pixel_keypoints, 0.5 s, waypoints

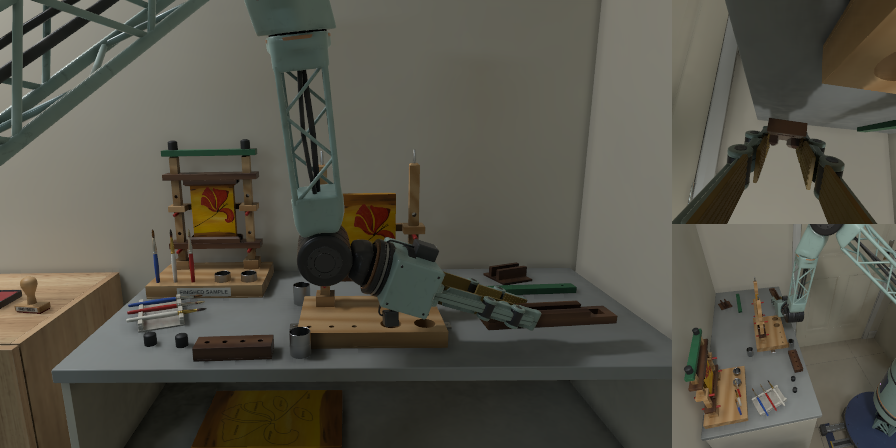R 300 143 813, 94 30 15, -7 -27 96, 39. Base. Camera 402, -2 -97 -23

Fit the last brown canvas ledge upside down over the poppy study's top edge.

R585475488654515512649483482 B500500500
